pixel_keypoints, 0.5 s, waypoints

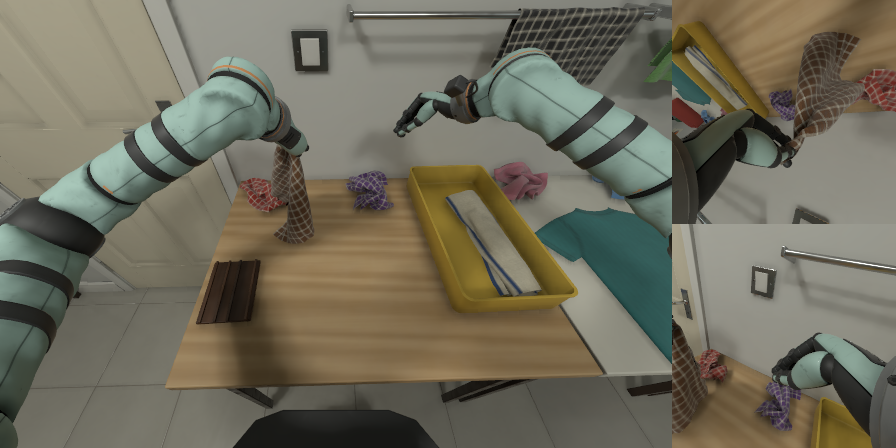R 134 -189 498, -59 49 65, -8 -83 55, 0, tips 13 40 104, 18 47 107, 4 42 104. L -95 -184 497, -20 -53 83, -70 -51 -50, 0, tips 14 -41 102, 19 -46 107, 4 -31 101. Base. Head 0 40. Camera 557, 0 -67 -74

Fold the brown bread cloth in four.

R617285500t500500499i499494498m500500500 L456387500448356497458370503t503474483i496528485m501504497 B500500500
